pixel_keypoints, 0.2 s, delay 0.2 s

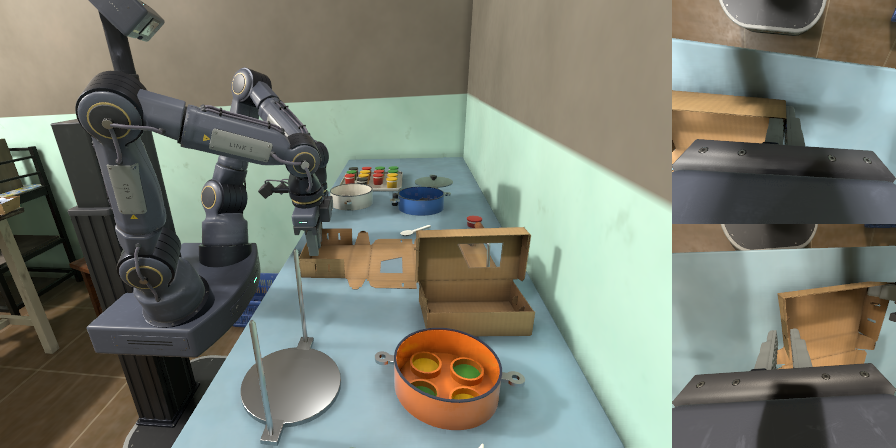R -48 51 864, 9 82 57, 12 -58 81, 16. L -48 35 1066, 6 92 38, 14 -38 91, 2. Base. Camera 457, -6 -92 -38

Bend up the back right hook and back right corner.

R499490412505555454507529451 L479452509482514497481516504 B500500500
